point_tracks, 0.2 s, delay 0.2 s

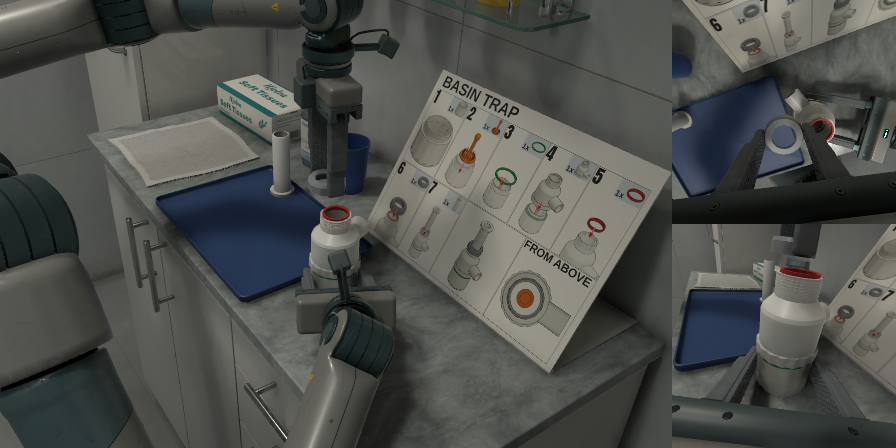R -2 80 1040, -10 -24 97, 99 -4 10, 71. L -14 -68 1011, -2 84 54, 39 51 -77, 55. Base. Camera 660, 2 -84 -54
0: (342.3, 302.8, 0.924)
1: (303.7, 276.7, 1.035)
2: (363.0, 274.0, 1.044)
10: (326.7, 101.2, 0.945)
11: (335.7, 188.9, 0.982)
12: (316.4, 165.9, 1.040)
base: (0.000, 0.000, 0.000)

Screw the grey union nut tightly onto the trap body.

0: (342.3, 302.8, 0.924)
1: (307.0, 276.5, 1.036)
2: (359.8, 274.2, 1.044)
10: (336.3, 121.3, 0.902)
11: (348.0, 209.4, 0.945)
12: (322.6, 189.5, 0.990)
